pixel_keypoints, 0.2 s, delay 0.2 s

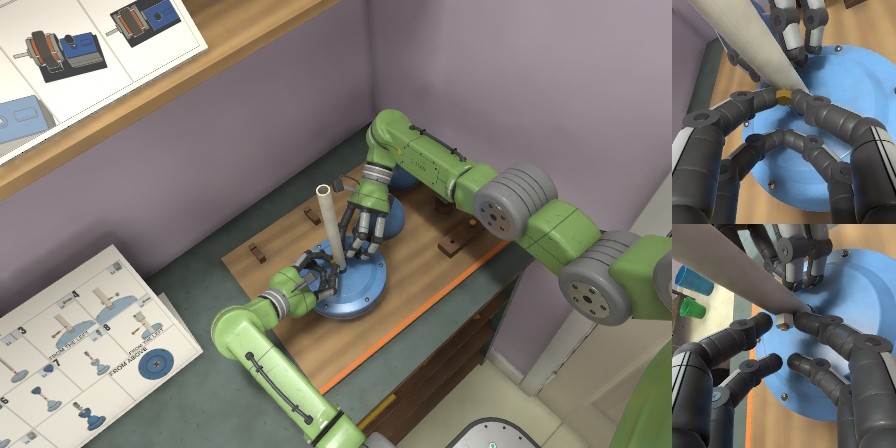R 36 58 956, -28 96 7, -42 -19 89, 16, tips 19 -16 146, 18 16 147, -18 10 144, -18 -9 144. L -20 90 950, 56 -34 76, 58 81 -6, 6, tips 18 10 146, 18 -12 146, -18 -4 145, -18 5 144. Base. Camera 1786, -12 -56 -82

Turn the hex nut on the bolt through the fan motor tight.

R536459489522547501511535504t500497500i500504500m500509502r500491502 L449598502493571499486559502t501471483i502542469m500536473r500464474 B500500500
